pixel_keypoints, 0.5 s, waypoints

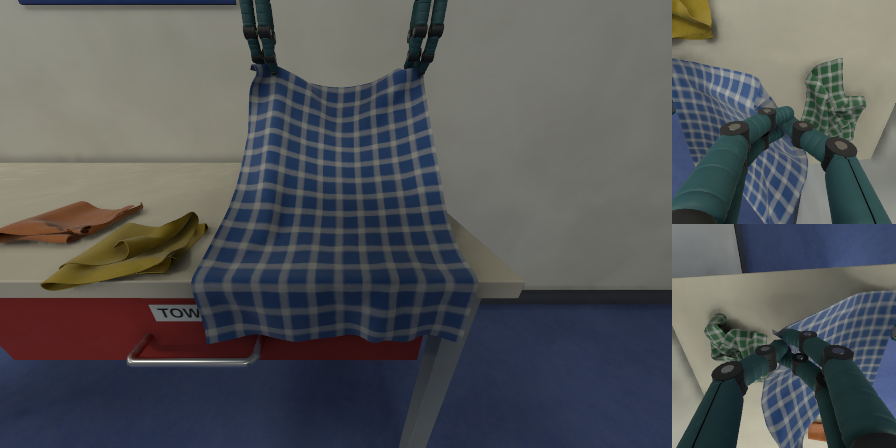R 139 -283 390, -1 82 57, 0 57 -82, 0, tips 0 -5 146, 12 6 149, -12 -2 146. L -120 -283 393, -1 82 57, 0 -57 82, 0, tips 0 5 145, 12 2 145, -12 -6 148. Base. Head 0 26. Camera 976, 0 -90 -44

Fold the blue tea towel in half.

R596116495577249498580249498t500511495i500488495m500495498 L415118495431251498429250498t500490496i500505498m500511495
